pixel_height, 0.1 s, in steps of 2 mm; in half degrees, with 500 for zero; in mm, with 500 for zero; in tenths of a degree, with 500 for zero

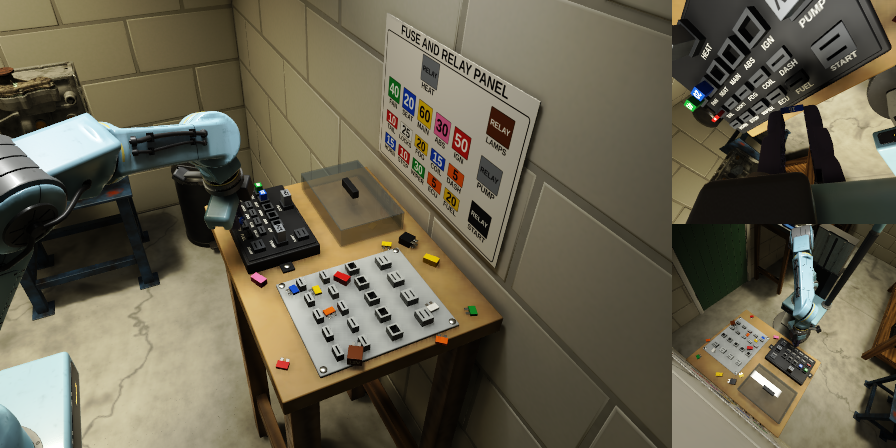R -185 580 748, 8 96 26, -11 26 -96, 17. Base. Camera 1509, 0 63 78, 100 0 0

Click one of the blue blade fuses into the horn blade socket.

R229196467493481469483 B500500500
